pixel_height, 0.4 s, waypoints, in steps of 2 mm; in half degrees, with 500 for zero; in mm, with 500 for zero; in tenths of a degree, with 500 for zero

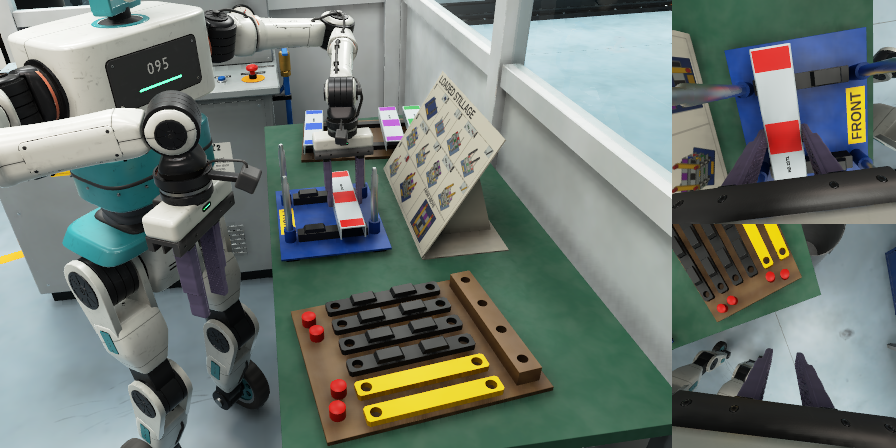R -196 500 594, 0 100 0, -35 0 -93, 38. L -5 660 1120, 0 100 0, -99 0 -13, 56. Base. Camera 1539, -2 55 84, 100 4 0

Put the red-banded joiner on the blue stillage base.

R209296519 L344198439500500500512 B500500500
